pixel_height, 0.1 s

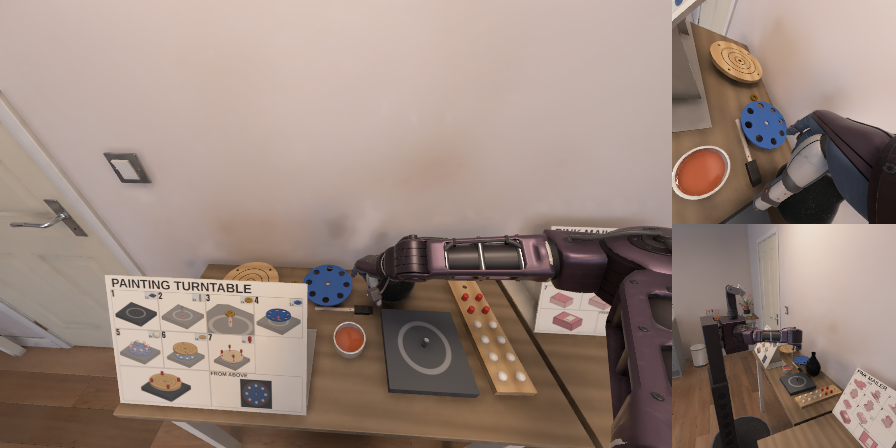R 71 470 345, 0 100 0, -54 0 84, 60, tips 13 -10 103, 13 88 104, 5 36 63, -9 34 55, -18 33 50. Base. Camera 644, 0 62 78, 100 0 0

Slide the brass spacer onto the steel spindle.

R365286173500500500499t500500501i500502500m500500500r500500500l500500499 B524541473
